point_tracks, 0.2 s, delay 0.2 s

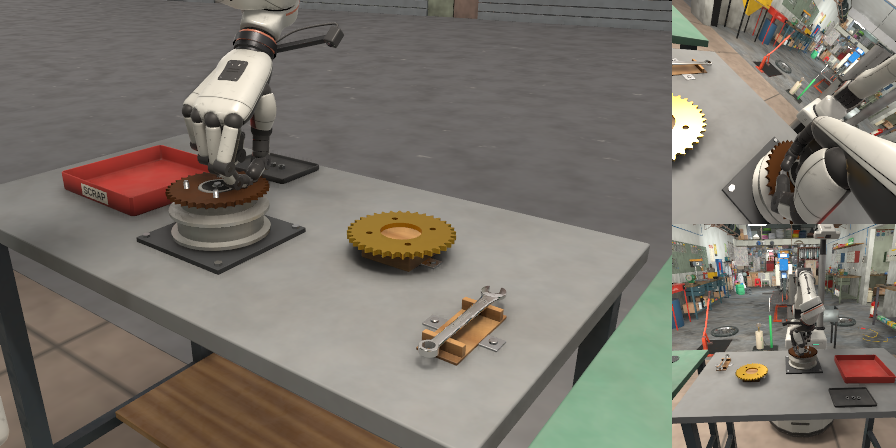R -133 -57 979, 1 92 40, -43 37 -82, 0, tips 24 51 154, 26 79 156, 9 62 98, -14 57 87, -30 57 79. Base. Camera 409, -1 -92 -39
0: (239.4, 104.6, 0.931)
1: (248.9, 182.6, 0.988)
2: (241.6, 186.9, 0.971)
3: (0.024, 0.051, 0.154)
4: (0.026, 0.079, 0.156)
5: (0.009, 0.062, 0.098)
6: (-0.014, 0.057, 0.087)
7: (-0.030, 0.057, 0.079)
base: (0.000, 0.000, 0.000)

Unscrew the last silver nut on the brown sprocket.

0: (239.7, 105.4, 0.930)
1: (243.5, 183.9, 0.986)
2: (247.7, 188.0, 0.969)
3: (0.024, 0.054, 0.153)
4: (0.026, 0.076, 0.155)
5: (0.009, 0.063, 0.096)
6: (-0.014, 0.059, 0.084)
7: (-0.030, 0.057, 0.078)
